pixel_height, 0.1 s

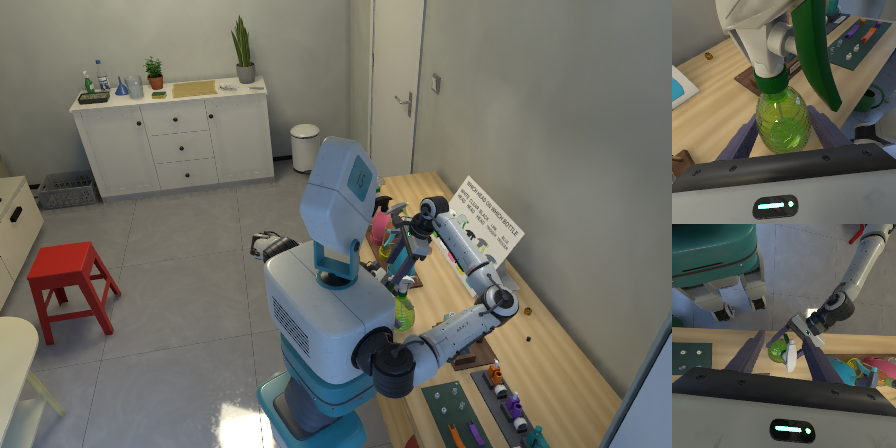R 157 950 1120, -37 92 11, -11 -16 98, 70. L 207 1184 1160, 69 60 -40, -51 1 -86, 85. Base. Camera 1239, -1 57 82, 100 2 0

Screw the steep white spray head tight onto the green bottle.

R397269274497492484500 L403315055500500500495 B500500500
